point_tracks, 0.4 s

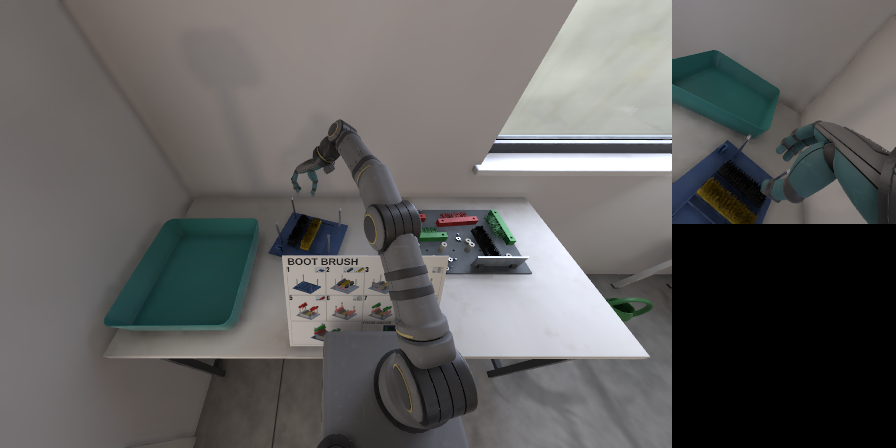R -100 -112 733, -6 76 65, -96 -23 18, 36, tips 13 15 104, 20 64 105, 5 64 105. Base. Head 0 50. Camera 748, 0 -64 -77
0: (303.5, 153.6, 0.655)
1: (312.5, 190.5, 0.728)
2: (296.6, 187.0, 0.738)
3: (0.013, 0.015, 0.104)
4: (0.020, 0.064, 0.105)
5: (0.005, 0.064, 0.105)
base: (0.000, 0.000, 0.000)
head: (0.000, 0.871)

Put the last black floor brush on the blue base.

0: (321.7, 155.0, 0.695)
1: (328.6, 191.8, 0.755)
2: (315.2, 187.2, 0.778)
3: (0.013, 0.016, 0.104)
5: (0.005, 0.064, 0.106)
